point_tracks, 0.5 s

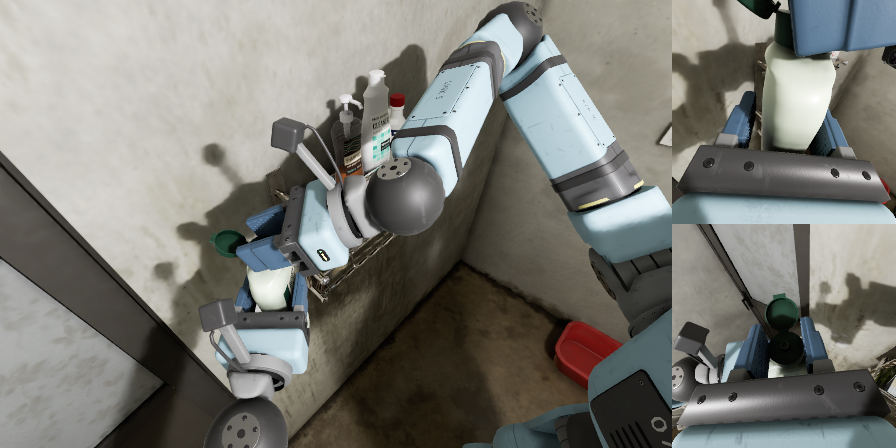R -90 21 354, -91 28 30, 3 -69 72, 37. L -81 87 412, 2 -70 72, 100 -4 -6, 57. Camera 1867, -8 -72 -69
0: (353.8, 211.2, 0.317)
1: (253.1, 260.0, 0.333)
2: (263.2, 224.2, 0.374)
10: (257.4, 381.7, 0.325)
11: (303.5, 286.5, 0.409)
12: (247.5, 287.9, 0.414)

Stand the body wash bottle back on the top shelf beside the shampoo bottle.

0: (354.4, 210.2, 0.316)
1: (256.8, 247.2, 0.345)
2: (260.6, 233.7, 0.360)
10: (256.9, 388.7, 0.319)
11: (313.2, 290.2, 0.402)
12: (238.1, 292.1, 0.409)
